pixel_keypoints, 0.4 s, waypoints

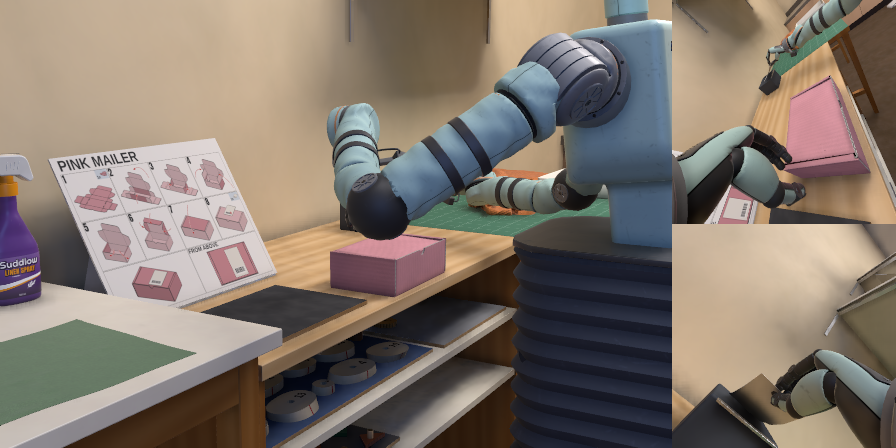R 164 -98 2193, -73 41 55, -38 -91 17, 0, tips 12 37 103, 18 44 105, 3 45 105. L 36 -2 1610, 1 98 19, 7 19 -98, 28, tips 13 -19 105, 18 -59 105, 3 -60 105. Base. Camera 1196, 0 -98 -19

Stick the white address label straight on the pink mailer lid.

R616370479578409480575397479t502516493i499489495m501494497 L519397500520500502518493498t500501499i500500500m500500500 B500500500
